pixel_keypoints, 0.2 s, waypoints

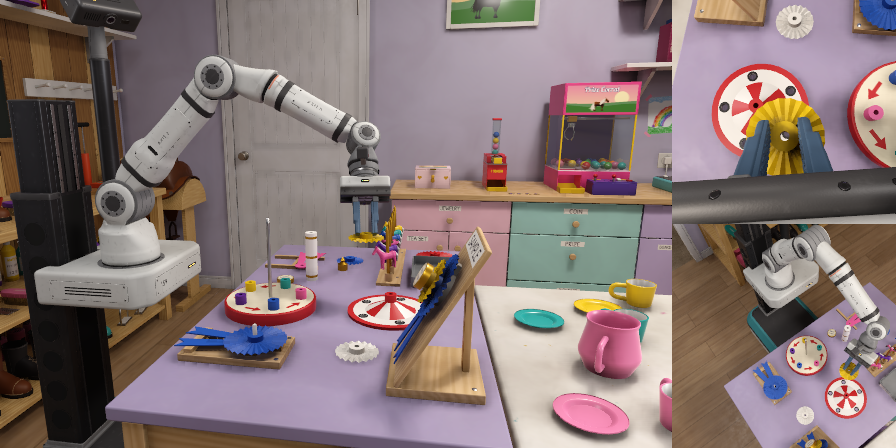R 66 12 1078, 1 93 -35, -100 1 0, 25. Camera 415, -1 -98 -22

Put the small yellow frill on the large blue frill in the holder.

R526439441540517440522517437
